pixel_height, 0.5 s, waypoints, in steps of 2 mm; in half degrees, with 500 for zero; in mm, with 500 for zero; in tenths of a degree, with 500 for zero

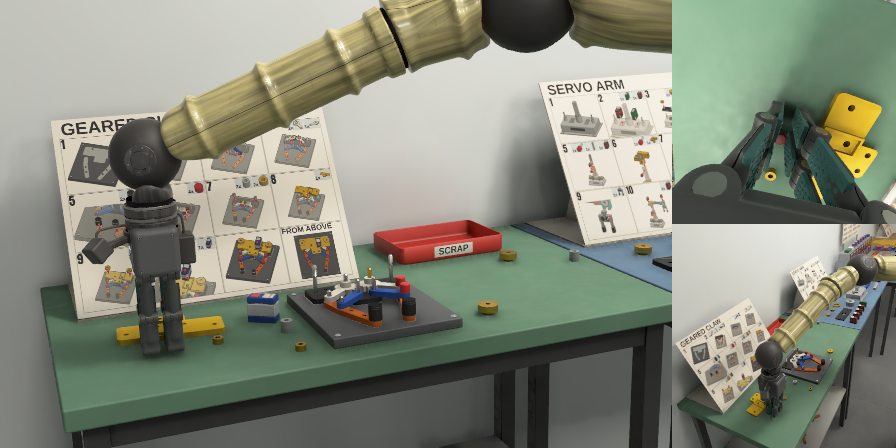R -235 407 1093, 0 100 0, -29 0 96, 13. Base. Camera 1188, -1 24 97, 100 4 0

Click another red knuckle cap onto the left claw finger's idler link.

R178297414500502500488 B500500500
